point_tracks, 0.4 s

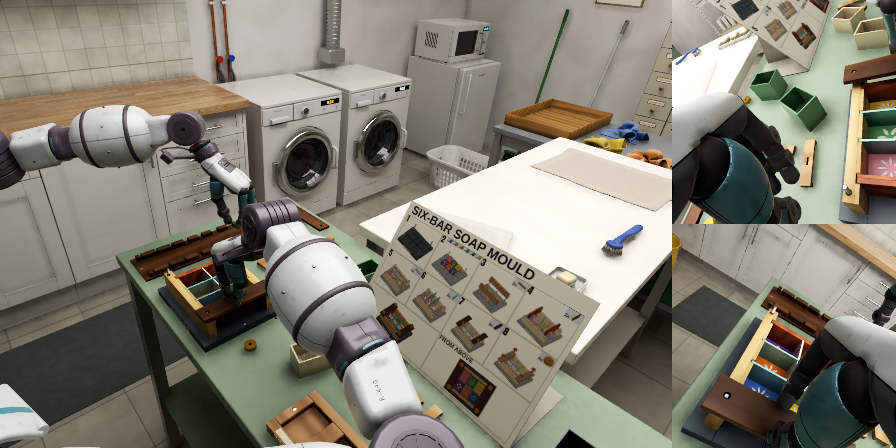R -221 147 951, -8 87 50, -64 -43 64, 6, tips 21 40 154, 24 77 155, 9 56 78. L -262 -13 1150, -5 85 52, -97 -16 19, 13, tips 21 -41 153, 34 -74 154, 9 -74 155. Base. Camera 728, 4 -86 -52
0: (229.4, 244.8, 0.892)
1: (234.5, 295.4, 0.943)
2: (228.5, 289.0, 0.959)
3: (0.021, 0.040, 0.154)
4: (0.024, 0.077, 0.155)
5: (0.009, 0.056, 0.078)
10: (229.7, 175.7, 1.088)
11: (227.3, 217.0, 1.153)
12: (239.2, 219.1, 1.147)
13: (0.021, -0.041, 0.153)
14: (0.034, -0.074, 0.154)
15: (0.009, -0.074, 0.155)
base: (0.000, 0.000, 0.000)

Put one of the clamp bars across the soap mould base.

0: (229.0, 248.0, 0.897)
1: (233.5, 297.4, 0.950)
2: (228.9, 292.4, 0.962)
3: (0.022, 0.053, 0.150)
4: (0.026, 0.066, 0.151)
5: (0.009, 0.056, 0.079)
10: (229.7, 175.8, 1.088)
11: (227.3, 217.0, 1.153)
12: (239.3, 219.1, 1.147)
13: (0.021, -0.040, 0.153)
